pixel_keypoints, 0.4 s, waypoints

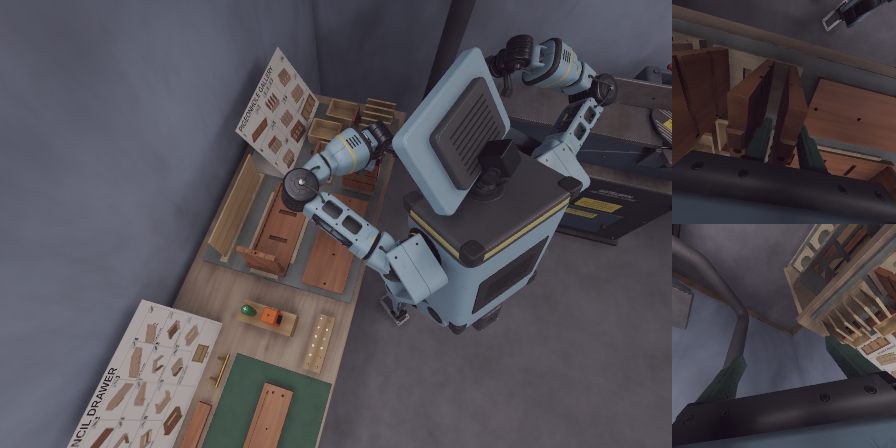R 475 -482 1120, -21 2 98, -84 51 -19, 110. L 96 -199 1171, -17 32 93, -28 89 -36, 33. Base. Camera 1182, -3 -38 -92

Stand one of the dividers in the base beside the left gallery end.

R659267500 L534391500524420505526414495 B500500500
